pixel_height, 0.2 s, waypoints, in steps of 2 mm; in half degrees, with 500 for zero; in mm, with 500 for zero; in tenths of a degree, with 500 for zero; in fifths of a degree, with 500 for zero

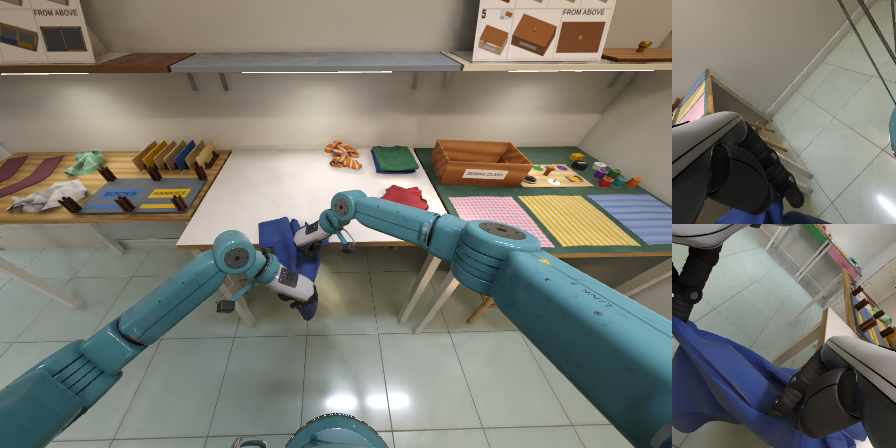R -72 531 380, 0 100 2, -100 0 7, 0, tips -10 52 116, 19 32 117, 5 45 125. L -85 528 236, 0 100 3, -100 0 7, 0, tips -3 -51 118, 18 -29 115, 4 -57 130. Base. Head -1 46. Camera 1339, 0 72 70, 100 0 0

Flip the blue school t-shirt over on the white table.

R309259404499498500500t527521494i500496497m501491495 L300308406498502500500t521479492i500500501m502521488 B502500500
